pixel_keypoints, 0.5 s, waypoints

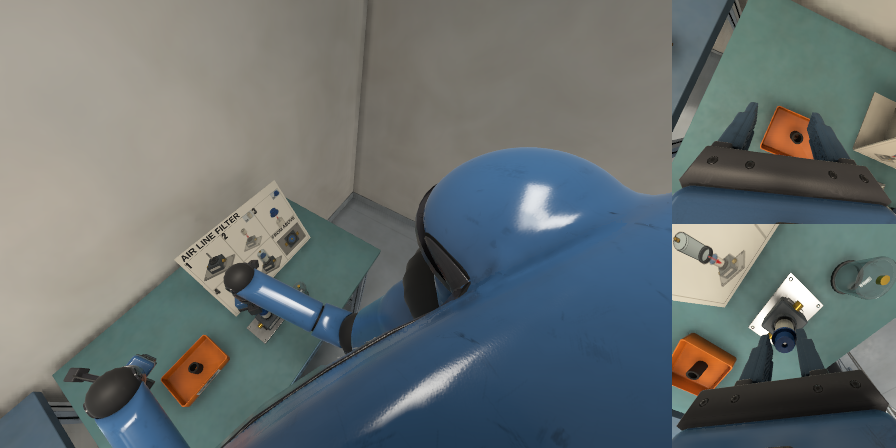R -236 269 790, 1 60 80, 96 -23 17, 34. L -498 381 618, -47 37 80, 36 -74 56, 69. Base. Camera 1763, 0 -60 -80

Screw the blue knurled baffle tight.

R416602499423625504429623495 B500500500
